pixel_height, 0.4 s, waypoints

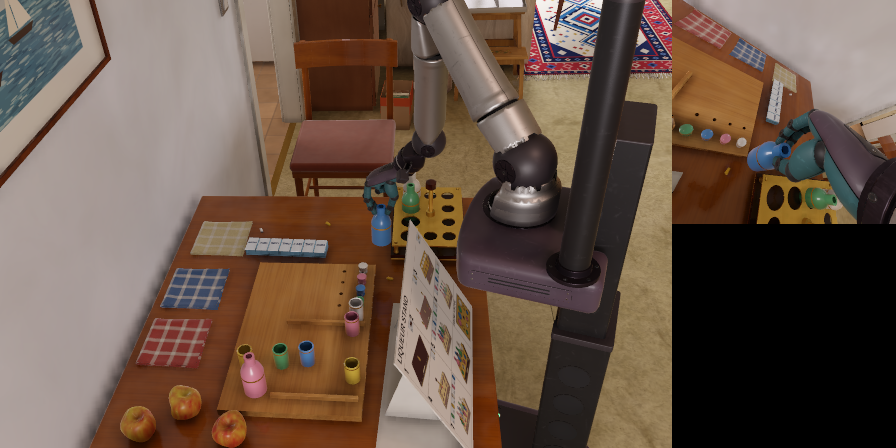R 45 1003 1361, 0 100 0, -92 0 40, 15, tips 15 31 124, 23 62 125, 6 61 124, -10 43 56, -22 42 51. Base. Camera 1200, -4 61 79, 100 7 0

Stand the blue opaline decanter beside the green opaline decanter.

R401188188500496500486t502515495i499491497m500492497r500500500l501499501 B500500500
